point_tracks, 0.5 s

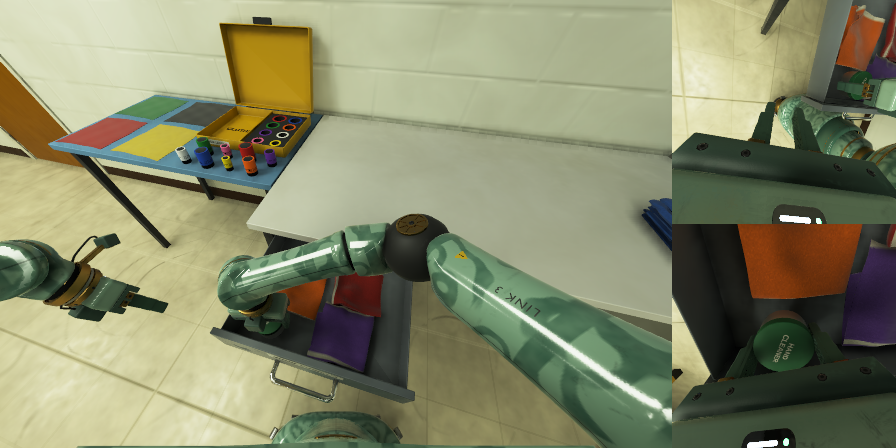R -158 236 542, 1 66 75, 100 4 -5, 66. L -383 171 474, 34 53 78, 91 4 -42, 26. Base. Head 0 49. Camera 1300, 0 -66 -75
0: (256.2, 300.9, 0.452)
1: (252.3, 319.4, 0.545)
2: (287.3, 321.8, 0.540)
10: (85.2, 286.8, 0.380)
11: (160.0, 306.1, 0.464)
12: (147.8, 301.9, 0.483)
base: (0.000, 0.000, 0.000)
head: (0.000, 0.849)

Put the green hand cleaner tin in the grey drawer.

0: (259.1, 305.7, 0.468)
1: (256.2, 322.8, 0.560)
2: (287.2, 325.0, 0.557)
head: (-0.002, 0.849)
